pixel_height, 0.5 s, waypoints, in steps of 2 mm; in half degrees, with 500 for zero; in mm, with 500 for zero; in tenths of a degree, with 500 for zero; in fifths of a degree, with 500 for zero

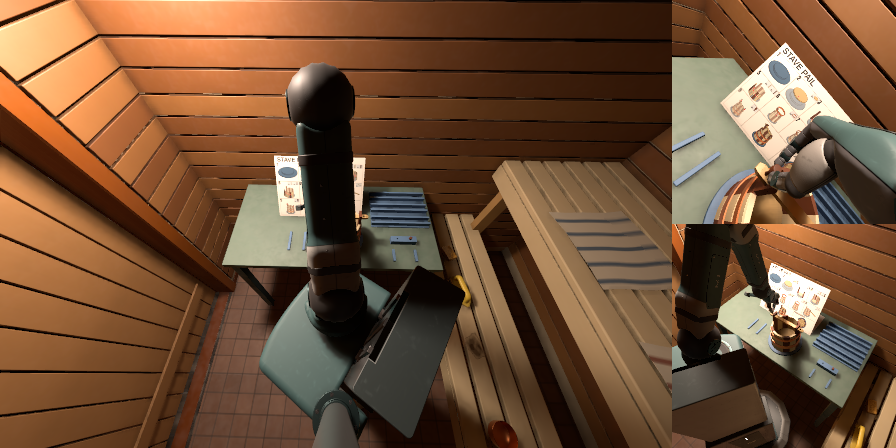R -62 724 553, 3 100 -6, -14 7 99, 3, tips 15 32 124, 17 55 126, 6 45 63. Base. Head -55 56. Camera 1746, 0 83 56, 100 0 0

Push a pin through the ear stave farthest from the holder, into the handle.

R320211504501500501497t502508498i500493498m500500500 B500500500
